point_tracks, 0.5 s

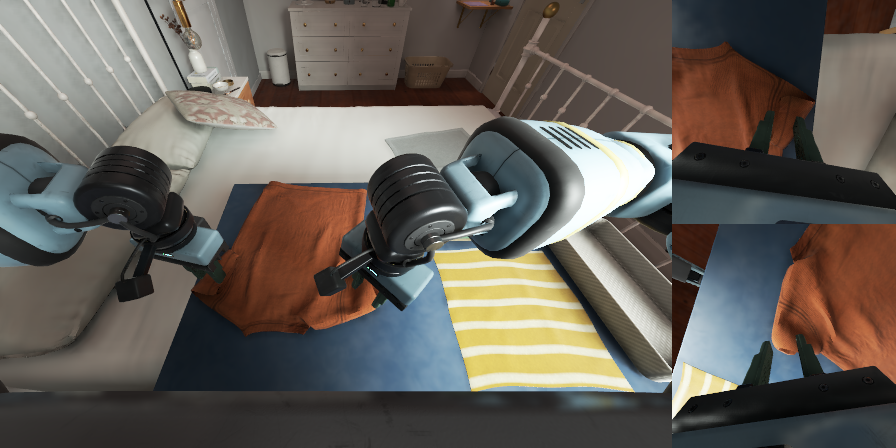R 53 110 370, -8 61 79, -71 -59 39, 34. L -232 91 411, -2 63 78, -97 -18 13, 28. Base. Head 0 52. Camera 1230, 0 -62 -78
0: (386.1, 252.8, 0.276)
1: (379.8, 301.6, 0.360)
2: (355.0, 278.6, 0.381)
10: (172.6, 234.2, 0.317)
11: (196.9, 269.9, 0.414)
12: (220.5, 275.4, 0.408)
base: (0.000, 0.000, 0.000)
head: (0.000, 0.900)

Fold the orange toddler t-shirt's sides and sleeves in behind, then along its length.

0: (383.7, 267.8, 0.282)
1: (370.4, 312.3, 0.366)
2: (354.3, 283.2, 0.392)
10: (178.1, 240.4, 0.329)
11: (200.5, 273.6, 0.426)
12: (223.4, 279.1, 0.420)
